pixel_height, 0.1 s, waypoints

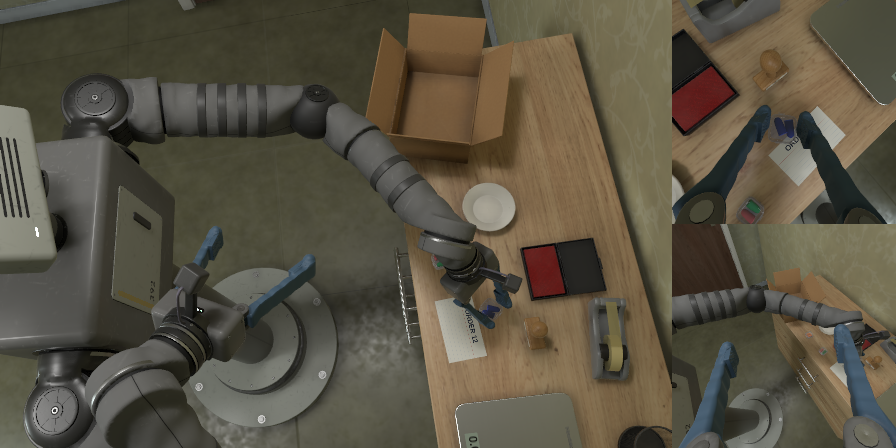R -202 734 210, 33 57 75, 94 -9 -34, 124. L 141 1157 202, 37 87 -34, -68 0 -74, 35. Camera 1239, -13 94 32, 99 14 0

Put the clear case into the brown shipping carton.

R259252505 L490290111501500501490
